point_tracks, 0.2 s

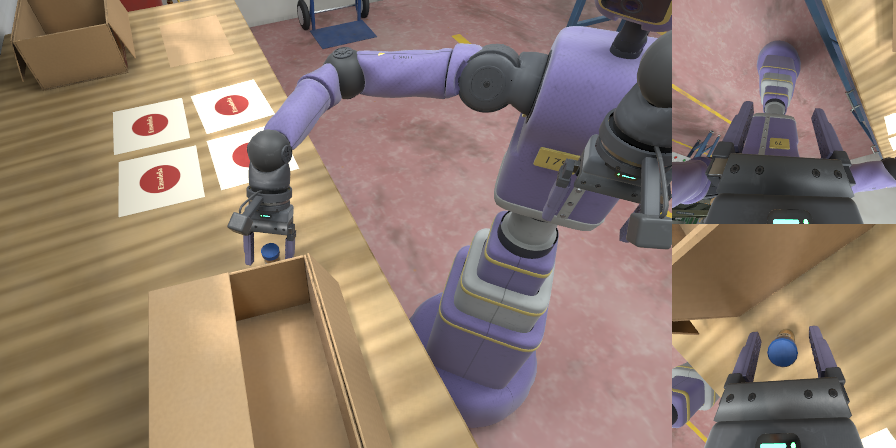R -109 58 711, -6 93 36, -99 -11 12, 56. L 273 -6 469, 3 63 77, -92 -29 27, 68. Camera 645, -2 -63 -77
0: (268.5, 187.8, 0.668)
1: (290.9, 261.0, 0.706)
2: (246.1, 255.6, 0.716)
10: (647.0, 128.6, 0.376)
11: (545.6, 206.3, 0.481)
12: (633.4, 230.1, 0.457)

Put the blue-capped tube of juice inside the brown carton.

0: (268.5, 187.7, 0.668)
1: (290.8, 261.0, 0.706)
2: (246.0, 255.6, 0.715)
10: (646.9, 129.0, 0.376)
11: (545.4, 206.6, 0.481)
12: (633.1, 230.4, 0.457)
